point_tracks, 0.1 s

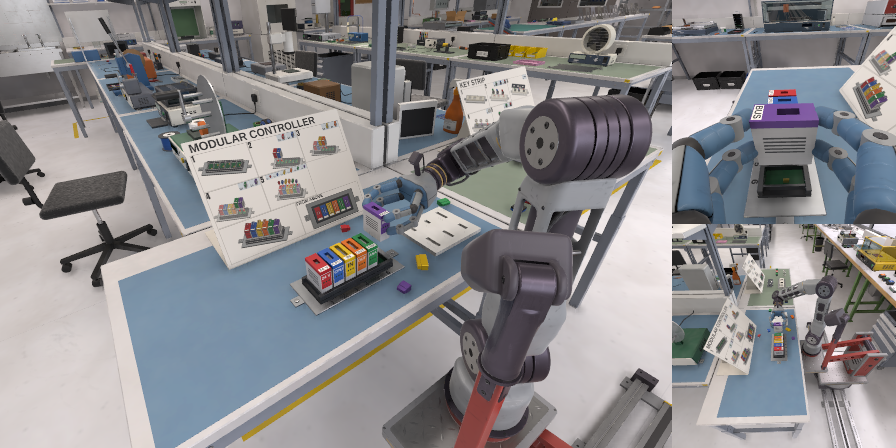R 95 -16 739, -78 55 -29, -57 -43 70, 51, tips 18 -33 146, 18 34 146, -18 34 146, -18 -33 146. Base. Camera 520, -4 -83 -55
0: (418.3, 186.7, 0.774)
1: (390.0, 222.6, 0.714)
2: (368.5, 208.8, 0.764)
3: (0.018, -0.033, 0.146)
4: (0.018, 0.034, 0.146)
5: (-0.018, 0.034, 0.146)
6: (-0.018, -0.033, 0.146)
base: (0.000, 0.000, 0.000)

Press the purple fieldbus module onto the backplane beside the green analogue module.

0: (417.3, 199.5, 0.794)
1: (387.9, 234.1, 0.739)
2: (371.0, 222.9, 0.778)
3: (0.018, -0.009, 0.138)
4: (0.018, -0.002, 0.133)
5: (-0.018, -0.003, 0.133)
6: (-0.018, 0.003, 0.133)
